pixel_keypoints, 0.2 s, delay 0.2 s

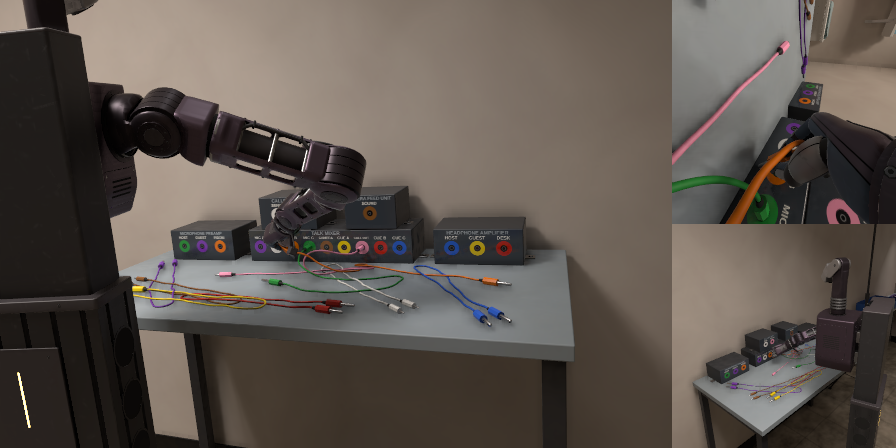R -124 62 1408, 34 45 83, -92 0 38, 3, tips 16 28 104, 13 49 105, 6 38 52, -9 36 47, -18 35 43. Base. Camera 363, -8 -98 -19

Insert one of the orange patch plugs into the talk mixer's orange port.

R427506491451537492445537490t500522490i505476489m500500500r500499500l500500500 B500500500
